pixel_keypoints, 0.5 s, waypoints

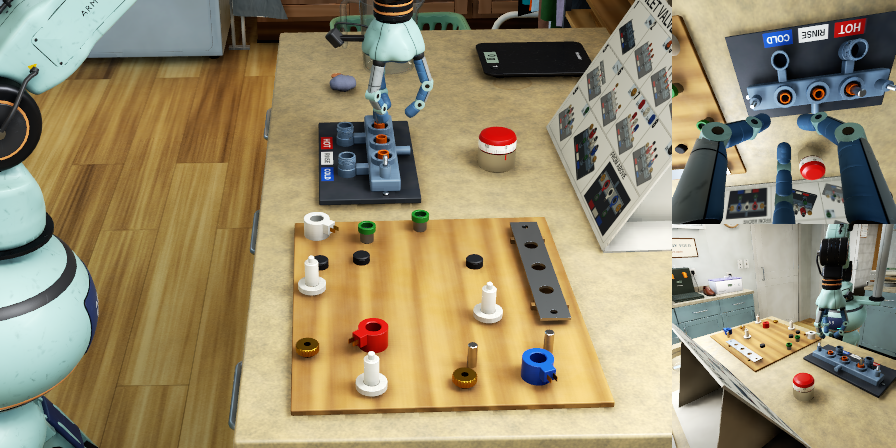R 90 -183 1727, 2 86 51, 59 -42 69, 36, tips 0 -26 147, 22 13 146, -23 13 147. Base. Camera 1697, -2 -87 -50

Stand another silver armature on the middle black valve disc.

R584293391566419396598401394t500500500i501500500m500500500 B500500500
